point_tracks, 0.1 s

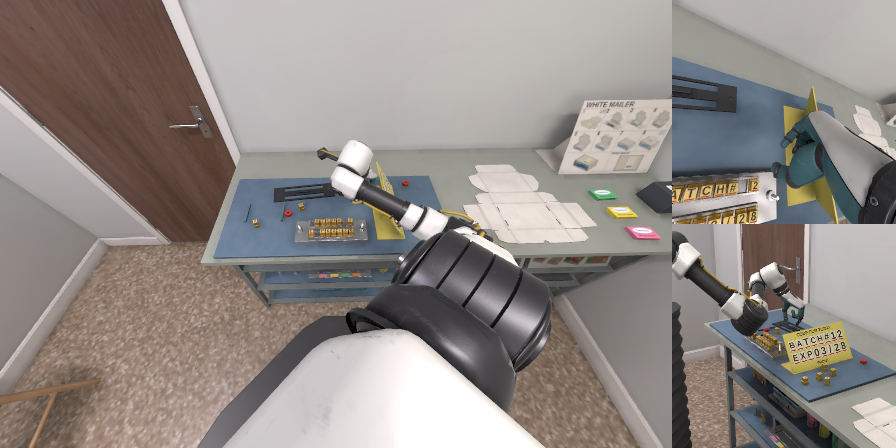R 65 -105 774, -7 68 73, 42 -64 64, 14, tips 15 26 124, 15 67 125, 6 43 73, -10 40 66, -22 39 59. Base. Head -46 53. Camera 1548, 0 -60 -80
0: (359.0, 162.3, 0.687)
1: (352.1, 195.5, 0.764)
2: (355.7, 190.0, 0.785)
3: (0.015, 0.026, 0.124)
4: (0.015, 0.067, 0.125)
5: (0.006, 0.043, 0.073)
6: (-0.010, 0.040, 0.066)
7: (-0.022, 0.039, 0.059)
base: (0.000, 0.000, 0.000)
head: (-0.800, 0.921)

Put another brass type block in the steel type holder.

0: (374.5, 149.4, 0.686)
1: (364.5, 184.0, 0.762)
2: (369.9, 180.0, 0.781)
5: (0.006, 0.043, 0.074)
7: (-0.022, 0.039, 0.060)
